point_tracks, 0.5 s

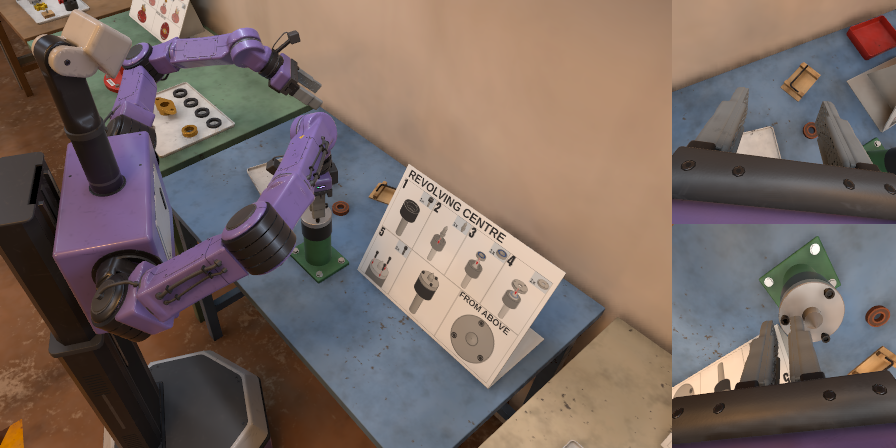R -43 -33 1266, 1 71 71, -27 -68 68, 15. L -52 -328 1426, 77 42 48, 6 71 -70, 68. Base. Camera 1883, -1 -70 -71
0: (314.3, 166.9, 1.181)
1: (318.1, 213.4, 1.254)
2: (314.2, 203.1, 1.278)
10: (275.6, 67.7, 1.368)
11: (314.9, 103.4, 1.395)
12: (313.8, 84.5, 1.457)
base: (0.000, 0.000, 0.000)

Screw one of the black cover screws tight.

0: (314.6, 177.2, 1.202)
1: (319.7, 222.0, 1.276)
2: (313.3, 212.4, 1.298)
10: (275.7, 67.7, 1.368)
11: (315.0, 103.4, 1.395)
12: (313.9, 84.6, 1.457)
